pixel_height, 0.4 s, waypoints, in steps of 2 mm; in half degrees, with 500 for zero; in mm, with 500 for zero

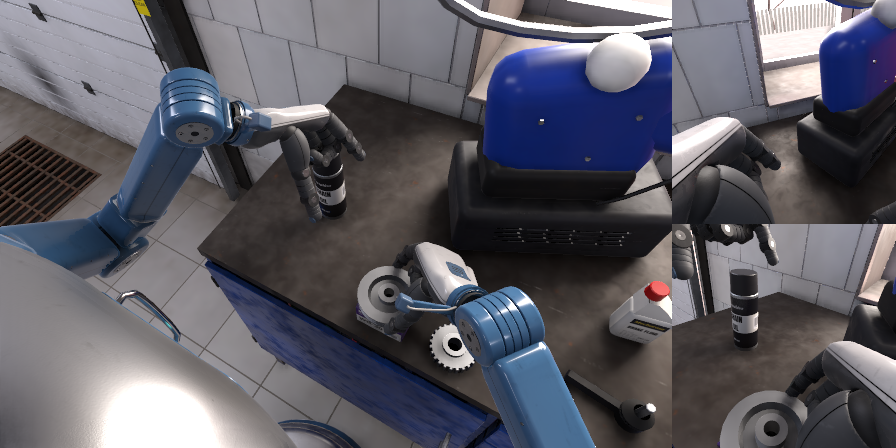R 51 718 349, -46 88 9, 19 -1 98, 76, tips 22 0 177, 21 132 178, 9 64 89, -14 60 80, -31 59 72. L -46 554 495, 41 88 -24, -52 1 -85, 94, tips 21 12 176, 21 -144 178, 9 -62 105, -14 -57 94, -30 -55 85. Camera 1673, -7 81 58, 100 9 0

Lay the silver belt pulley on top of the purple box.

R395293477500500500493t500501500i500498500m500500500r500500500l501500500 L336179559500500500499t500500500i500500500m500500500r500500500l500499499
